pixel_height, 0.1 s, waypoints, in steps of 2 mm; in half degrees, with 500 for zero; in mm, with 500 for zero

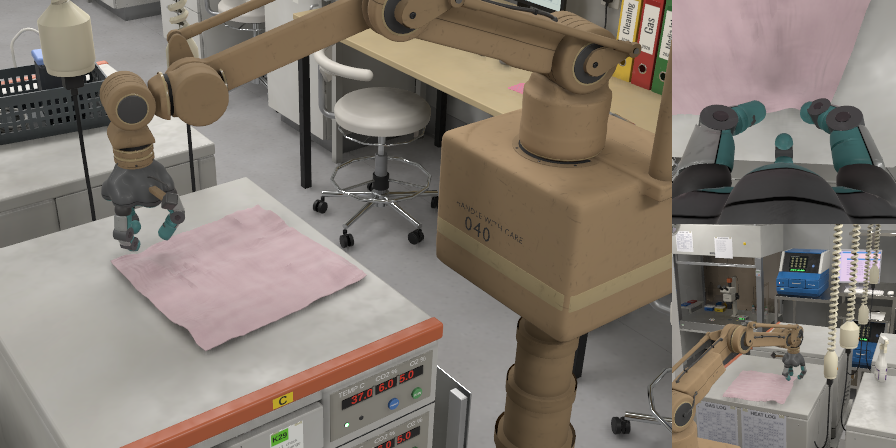R -303 752 1305, 0 100 0, -99 0 -16, 42, tips 0 -33 120, 27 15 119, -27 15 120. Camera 1957, 0 49 87, 100 0 0

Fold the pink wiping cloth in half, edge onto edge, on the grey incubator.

R138230601500501500530t500486500i514508500m486508500
